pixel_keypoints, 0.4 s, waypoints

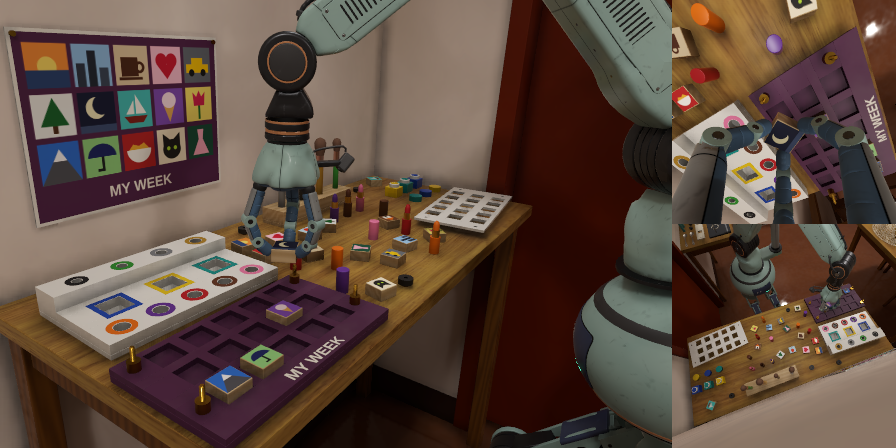R -72 28 732, -4 94 33, -10 33 -94, 36, tips 0 -24 146, 24 13 147, -24 13 147. Base. Camera 370, 4 -94 -33

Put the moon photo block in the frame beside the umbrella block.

R419428369413555366426574386t500503499i493497498m508497498
